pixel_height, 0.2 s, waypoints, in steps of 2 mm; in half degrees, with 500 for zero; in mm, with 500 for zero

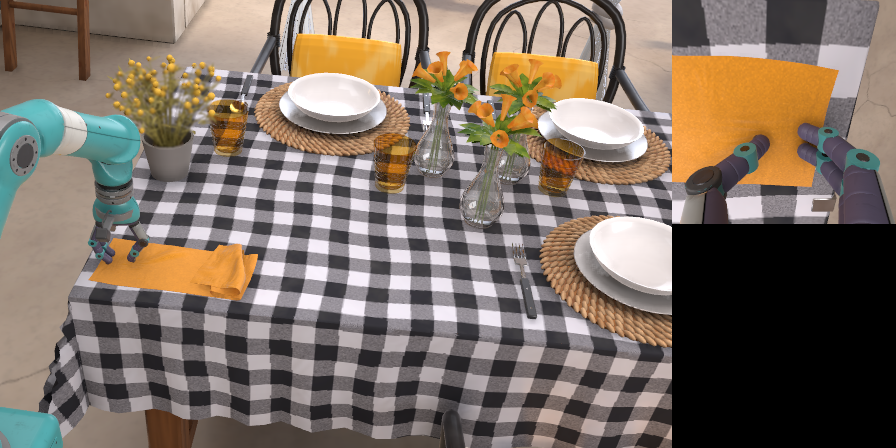R -308 854 1027, -3 100 1, -100 -3 -1, 22, tips 0 -19 122, 10 18 123, -10 17 123. Camera 1628, 4 59 80, 100 -7 0

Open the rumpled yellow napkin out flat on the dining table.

R115254388499495501499t500501500i500500500m500501500
